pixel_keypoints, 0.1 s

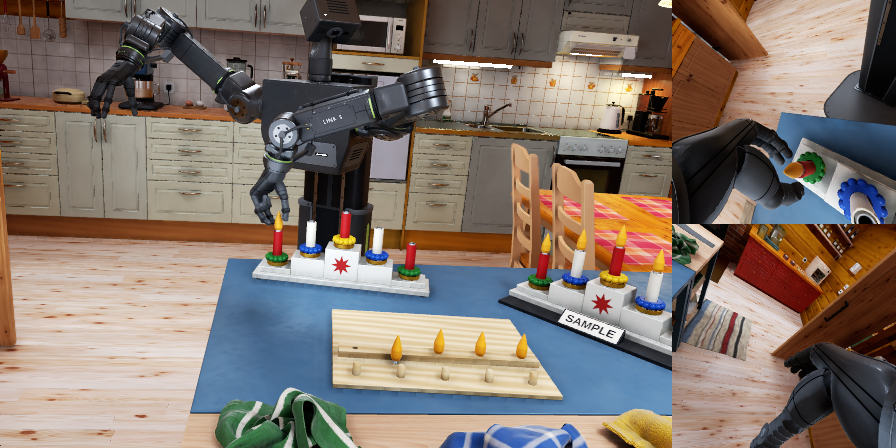R -491 -252 1335, -7 96 27, -42 22 -88, 81, tips 13 -10 103, 18 89 104, 3 90 105, -11 90 102, -24 88 86. L -132 -13 1319, 25 97 6, 80 -17 -57, 30, tips 13 -18 104, 20 -60 106, 5 -60 105, -8 -34 53, -18 -33 48. Base. Camera 480, 7 -96 -26

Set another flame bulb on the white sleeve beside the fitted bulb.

R282251500300331500267334500 L427394492449470496433475492t500500500i500500500m500500500r500500501l500500501 B500500500
